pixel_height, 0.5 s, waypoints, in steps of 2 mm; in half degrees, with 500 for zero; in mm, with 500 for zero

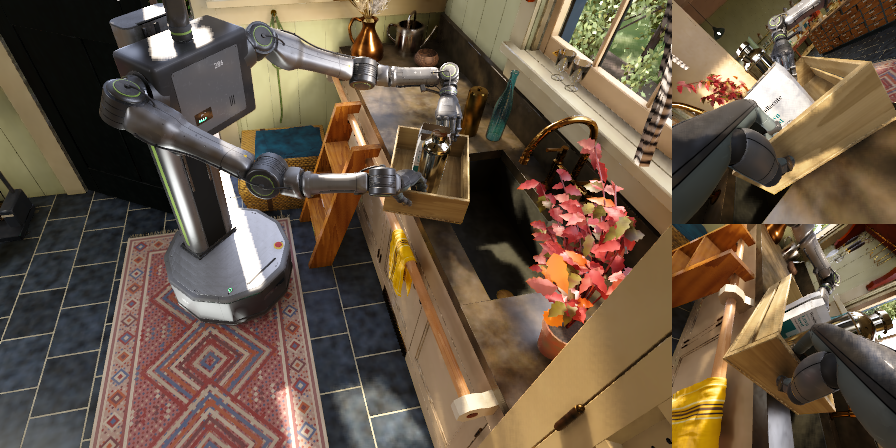R 247 928 979, 44 90 3, 28 -17 95, 5, tips 17 52 145, 24 73 151, 4 76 152, -15 79 146, -32 83 130. L 410 929 1318, 6 94 -33, 19 32 93, 5, tips 18 -43 146, 27 -65 150, 4 -66 151, -15 -68 147, -32 -73 133. Camera 1798, 1 73 69, 100 -1 0

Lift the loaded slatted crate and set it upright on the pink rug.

R408200444500504500495t504518492i500476491m501482493r500492497l500498499 L442133444500495501495t503477490i497518492m502513493r501511496l499512497
